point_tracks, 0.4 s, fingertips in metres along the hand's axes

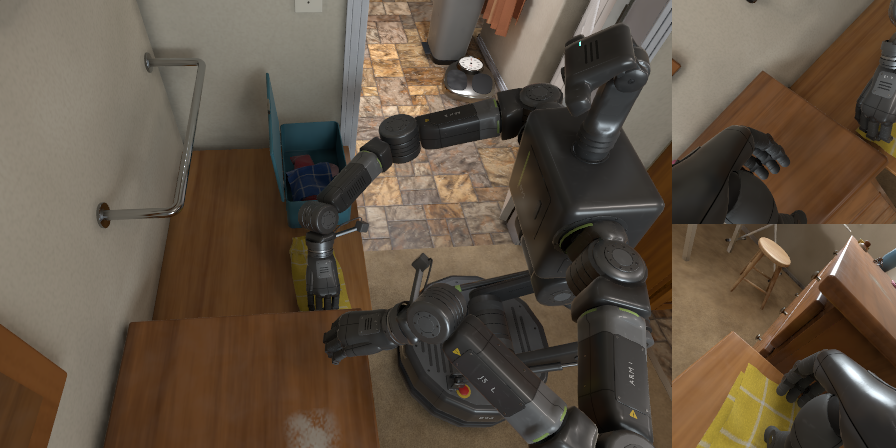R -19 184 1091, -6 61 79, 17 79 -59, 35, tips 15 22 124, 21 72 125, 4 72 125, -12 73 122, -28 75 109. L 39 221 816, -3 60 80, 99 13 -5, 50, tips 15 -14 124, 21 -79 125, 4 -80 125, -13 -80 121, -27 -81 110. Base. Camera 1021, 3 -60 -80
0: (329.7, 272.3, 0.996)
1: (325.4, 287.7, 1.108)
2: (329.0, 307.4, 1.075)
3 thumb: (0.015, 0.022, 0.124)
4 index: (0.021, 0.072, 0.125)
5 middle: (0.004, 0.072, 0.125)
6 ring: (-0.012, 0.073, 0.122)
7 little: (-0.028, 0.075, 0.109)
10: (361.6, 314.5, 0.720)
11: (375.1, 345.3, 0.815)
12: (337.5, 339.9, 0.818)
13 thumb: (0.015, -0.014, 0.124)
14 index: (0.021, -0.079, 0.125)
15 middle: (0.004, -0.080, 0.125)
16 ring: (-0.013, -0.080, 0.121)
17 little: (-0.027, -0.081, 0.110)
base: (0.000, 0.000, 0.000)

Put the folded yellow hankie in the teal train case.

0: (329.7, 273.1, 0.998)
1: (325.4, 288.5, 1.110)
2: (328.9, 308.2, 1.077)
7 little: (-0.027, 0.075, 0.109)
10: (361.7, 314.6, 0.720)
11: (375.1, 345.4, 0.815)
12: (337.4, 340.1, 0.818)
16 ring: (-0.013, -0.080, 0.122)
17 little: (-0.027, -0.082, 0.110)
